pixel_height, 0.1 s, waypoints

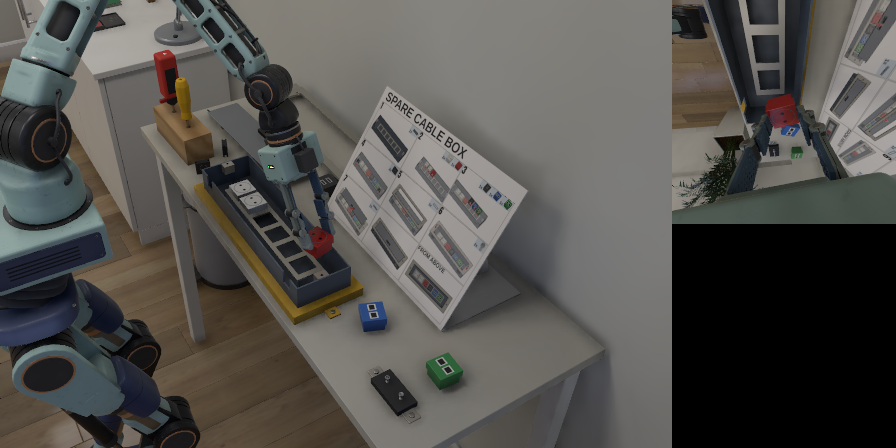R -38 848 1009, 28 92 -27, 70 0 71, 44. Base. Camera 974, 0 64 77, 100 0 0

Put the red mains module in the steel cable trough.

R298216125499509501491 B500500500
